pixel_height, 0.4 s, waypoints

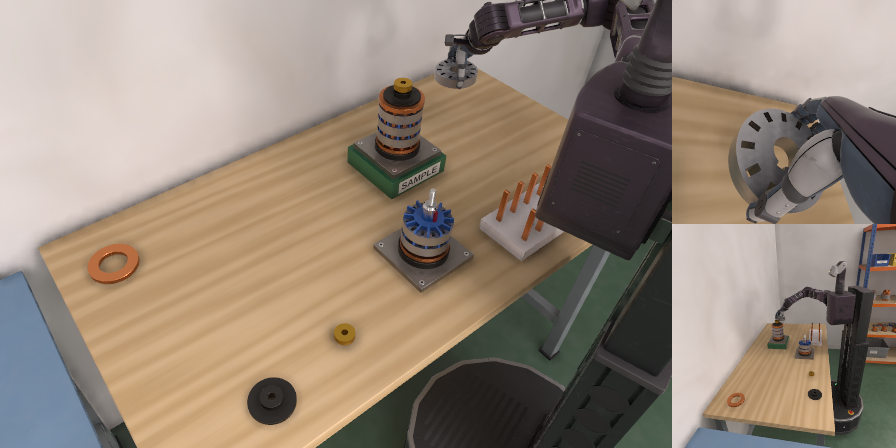R 283 702 1176, -10 100 1, -3 -2 100, 81, tips 13 -8 103, 17 99 98, 3 99 99, -11 95 100, -24 93 82. Base. Camera 891, 0 72 69, 100 0 0

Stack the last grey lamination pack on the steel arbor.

R450050262500499500499t500535501i498484505m502488502r502493502l500500500 B500500500
